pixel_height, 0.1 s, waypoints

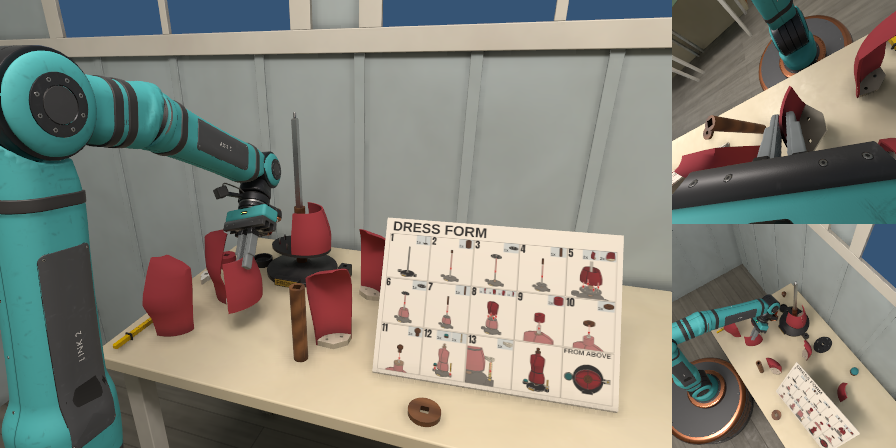R -202 416 828, -9 70 -70, -86 30 41, 9. Base. Camera 582, -1 37 93, 100 2 0

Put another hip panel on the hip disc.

R254239189501456500491 B500500500
